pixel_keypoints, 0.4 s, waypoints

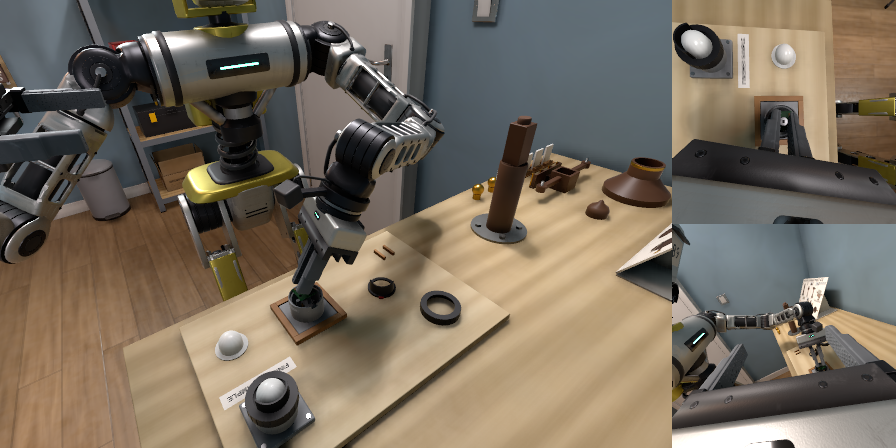R -266 -111 363, 94 -17 30, 34 60 -73, 110. L -48 83 507, -41 84 35, -36 -50 79, 11. Base. Camera 1244, -5 -83 -55

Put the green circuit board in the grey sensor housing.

R119354498257309499232379498 L502482505466578501471595508 B500500500
